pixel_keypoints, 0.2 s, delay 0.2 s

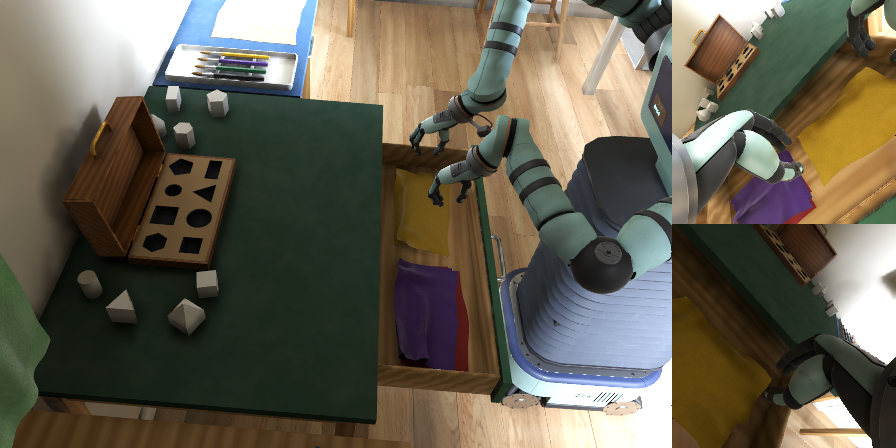R 218 -175 1348, -7 64 76, -100 -9 -1, 28, tips 13 19 104, 18 59 105, 3 59 105. L 242 -53 1199, 9 65 75, 99 -1 -11, 26, tips 13 -20 104, 18 -59 105, 4 -59 105. Base. Camera 1728, 5 -65 -76

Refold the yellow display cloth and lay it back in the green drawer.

R594354516587413516565406511t500500500i500500500 L616399500t499501500i500500500 B500500500
